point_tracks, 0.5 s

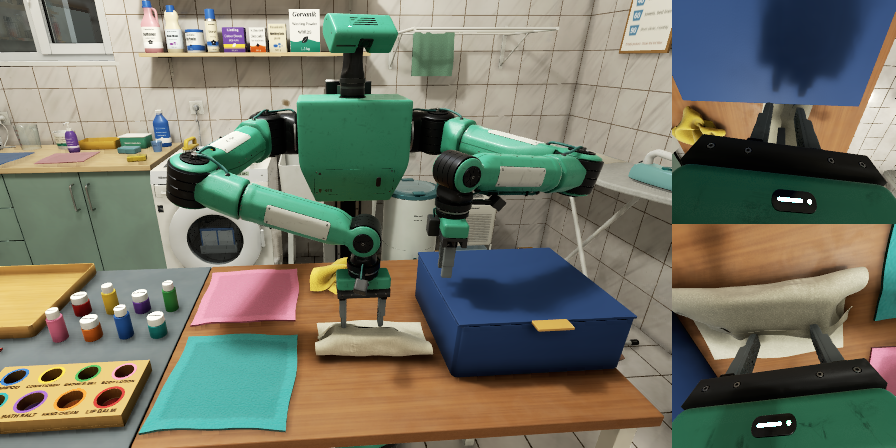R 57 214 877, 0 92 39, -100 3 -6, 70. L 230 91 832, 0 92 40, -8 40 -91, 30. Base. Camera 1391, 0 -92 -39
0: (362.2, 272.3, 0.830)
1: (380.9, 318.6, 0.879)
2: (340.7, 320.2, 0.874)
10: (450.7, 213.3, 0.784)
11: (446.0, 272.0, 0.809)
12: (441.9, 260.2, 0.855)
base: (0.000, 0.000, 0.000)

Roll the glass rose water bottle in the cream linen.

0: (360.7, 271.8, 0.844)
1: (379.5, 317.1, 0.894)
2: (339.9, 318.9, 0.889)
10: (450.7, 213.4, 0.784)
11: (446.0, 272.2, 0.809)
12: (441.9, 260.3, 0.855)
